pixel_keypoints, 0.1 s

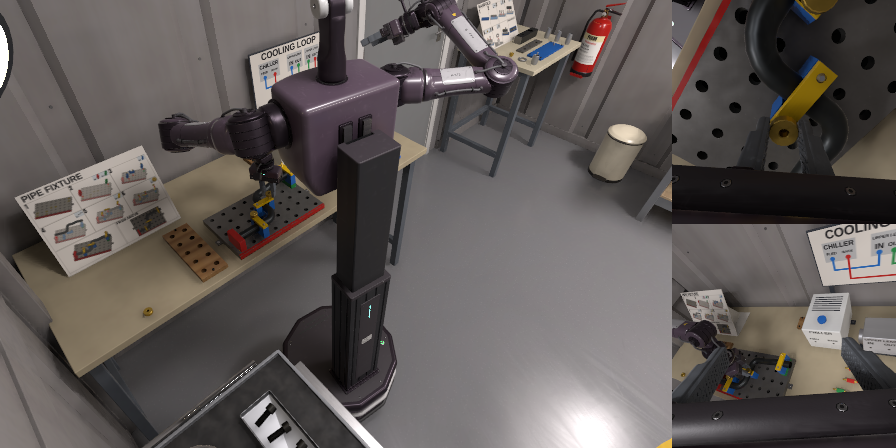R 117 -626 1436, -85 24 46, 36 -37 86, 110. L -255 -118 1580, 0 71 70, -97 -17 17, 27. Base. Camera 1126, 0 -71 -70

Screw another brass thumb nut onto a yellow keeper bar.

R565205500 L429415502429452501437455502 B500500500
